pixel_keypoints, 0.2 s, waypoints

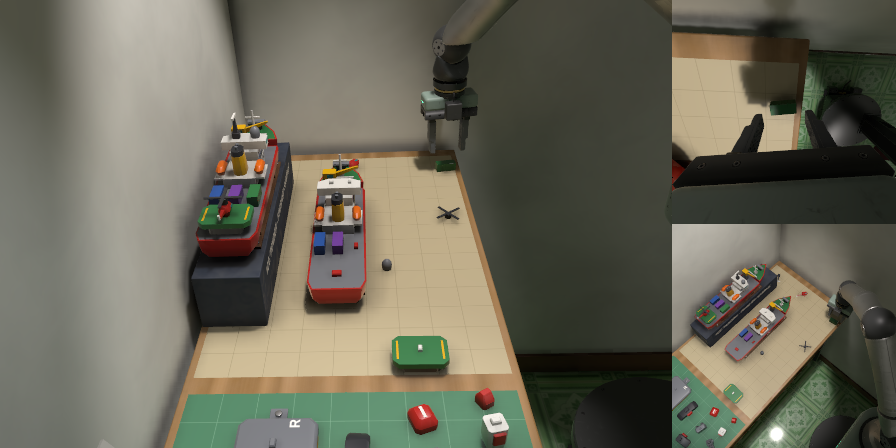R 244 -173 1304, 6 84 55, 99 -10 5, 55. Camera 649, -6 -83 -55

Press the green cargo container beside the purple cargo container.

R612304500592384500626379500
